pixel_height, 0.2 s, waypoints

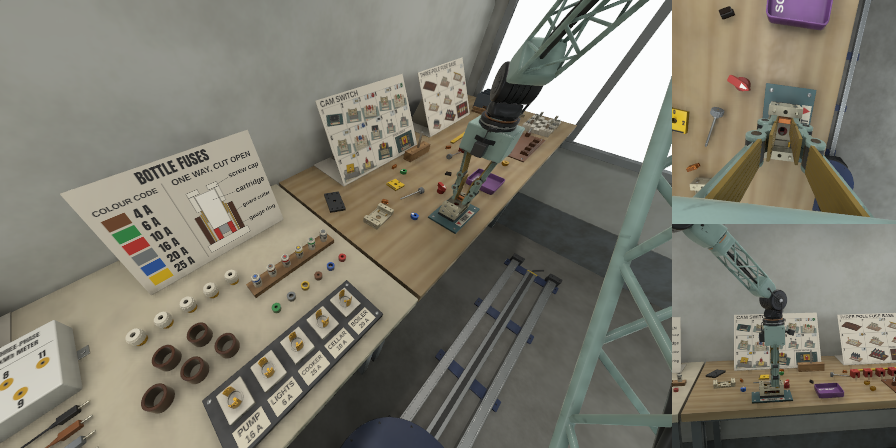R 426 526 638, 0 100 0, 67 0 -74, 22. Base. Camera 602, 0 72 69, 100 0 0

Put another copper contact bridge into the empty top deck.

R461194073500500499495 B500500500
